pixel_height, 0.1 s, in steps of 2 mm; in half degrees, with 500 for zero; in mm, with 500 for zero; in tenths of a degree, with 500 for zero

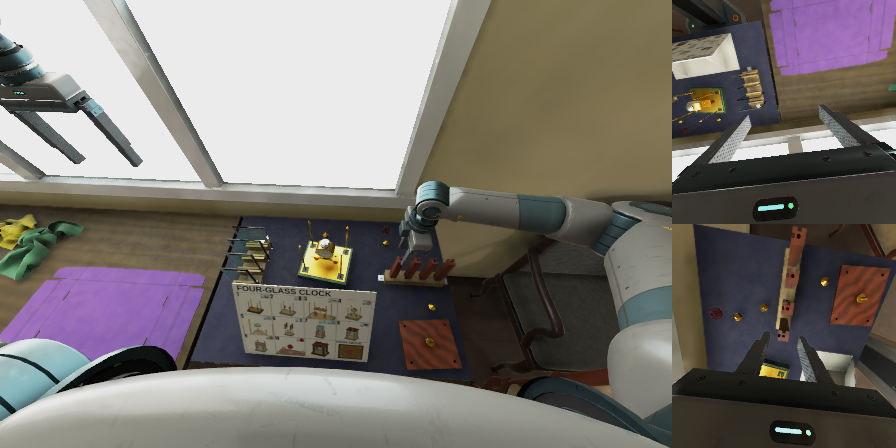R 221 648 346, 0 100 0, -6 0 -100, 52. L -521 328 417, 0 100 0, -100 0 7, 128. Base. Camera 1635, 0 81 58, 100 0 0

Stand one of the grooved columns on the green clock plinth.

R403254491500500500500 L104158653500500500500 B500500500
